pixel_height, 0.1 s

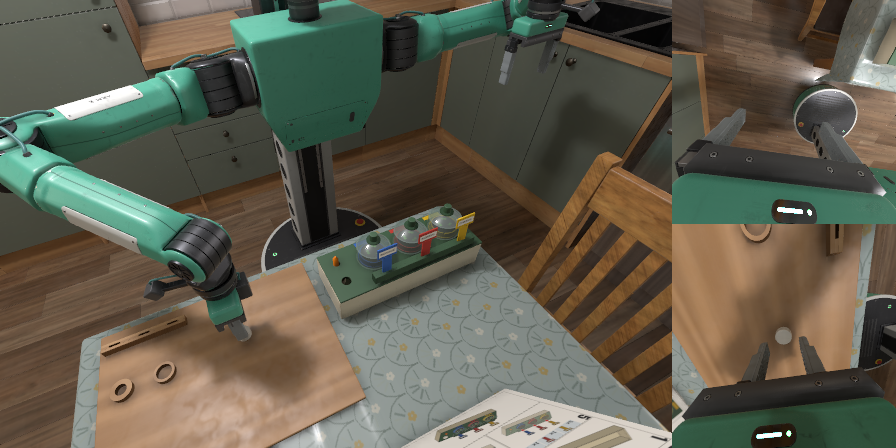R -219 568 318, 0 100 0, -41 0 91, 44. L 433 350 835, 1 100 0, -91 1 -42, 110. Camera 635, -4 71 70, 100 6 0

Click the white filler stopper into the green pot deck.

R237321065 L523072285
